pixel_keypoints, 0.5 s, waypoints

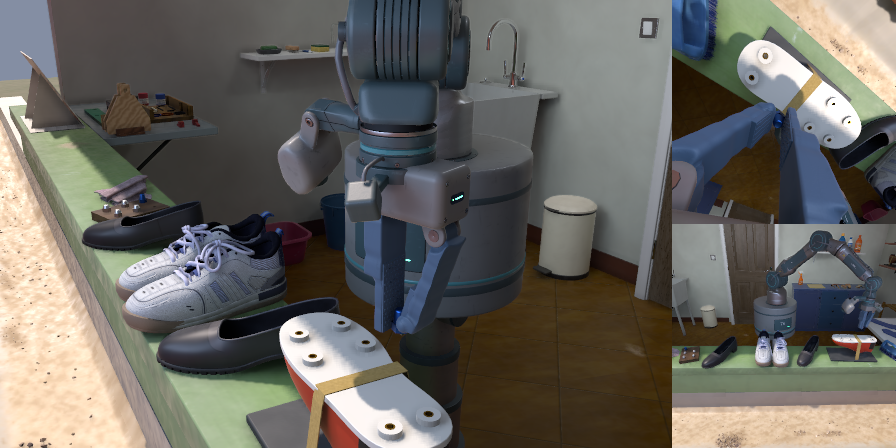R 53 83 604, 1 94 34, -73 -23 64, 13. Base. Camera 470, -1 -95 -33

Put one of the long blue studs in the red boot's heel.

R600476407609687415579673410 B500500500
